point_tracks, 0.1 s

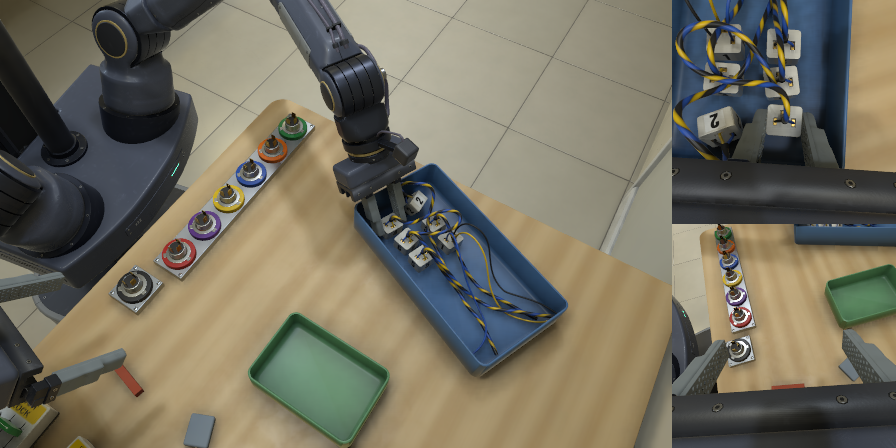R -269 101 568, 52 -11 85, 70 62 -36, 110. L 82 -5 845, 27 81 52, -84 47 -29, 32. Camera 741, 0 -53 -85
0: (-49.5, 355.4, 0.467)
1: (47.0, 279.1, 0.592)
2: (113.4, 363.4, 0.545)
10: (369.5, 152.4, 0.782)
11: (374.2, 227.5, 0.838)
12: (400.9, 212.2, 0.852)

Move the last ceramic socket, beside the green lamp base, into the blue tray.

0: (-49.7, 355.2, 0.467)
1: (46.9, 279.0, 0.592)
2: (113.2, 363.3, 0.545)
10: (369.5, 152.4, 0.782)
11: (370.2, 229.8, 0.835)
12: (404.7, 210.0, 0.855)
